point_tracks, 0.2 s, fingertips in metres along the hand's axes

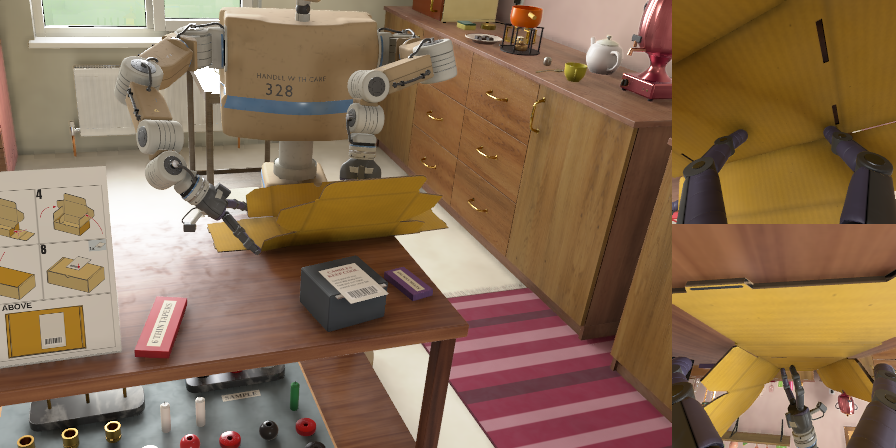R -171 15 1475, 73 52 44, -20 -45 87, 126, tips 0 -102 126, 0 102 129. L 46 0 1537, -8 99 15, 100 7 2, 89, tips 0 55 147, 0 -51 147. Base. Camera 1497, 6 -89 -44
0: (211.3, 200.3, 1.422)
1: (259.8, 246.2, 1.412)
2: (252.9, 215.3, 1.539)
3 thumb: (0.000, -0.102, 0.126)
4 index: (0.000, 0.102, 0.129)
10: (359.8, 169.9, 1.518)
11: (379.5, 224.7, 1.538)
12: (331.4, 221.1, 1.536)
13 thumb: (0.000, 0.055, 0.147)
14 index: (0.000, -0.051, 0.147)
base: (0.000, 0.000, 0.000)

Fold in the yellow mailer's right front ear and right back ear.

0: (213.8, 201.7, 1.415)
1: (264.0, 246.8, 1.409)
2: (253.3, 216.2, 1.535)
3 thumb: (0.000, -0.102, 0.127)
10: (359.3, 170.9, 1.520)
11: (380.8, 225.7, 1.540)
12: (329.3, 222.0, 1.538)
13 thumb: (0.000, 0.058, 0.147)
14 index: (0.000, -0.055, 0.147)
